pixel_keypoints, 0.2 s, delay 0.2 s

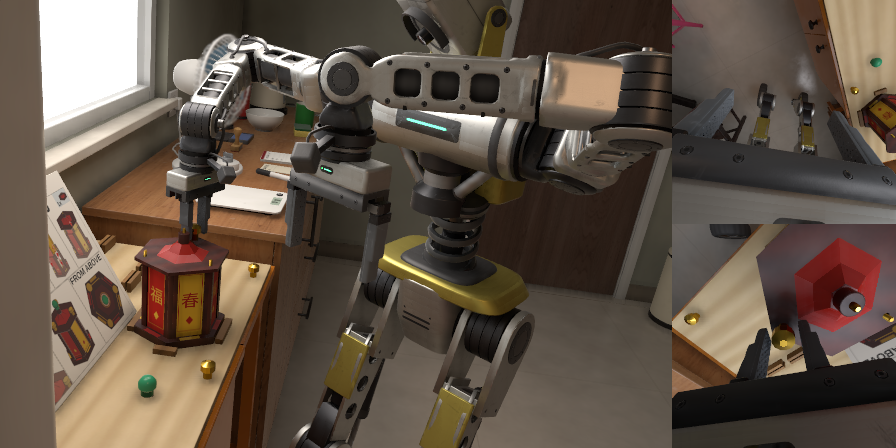R -267 11 1207, -12 93 35, -48 25 -84, 33. L -7 34 763, -12 93 35, -74 -32 59, 110. Base. Camera 1373, 12 -93 -35

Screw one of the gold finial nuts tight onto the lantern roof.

R361416500359505489358511511 L505396500 B500500500
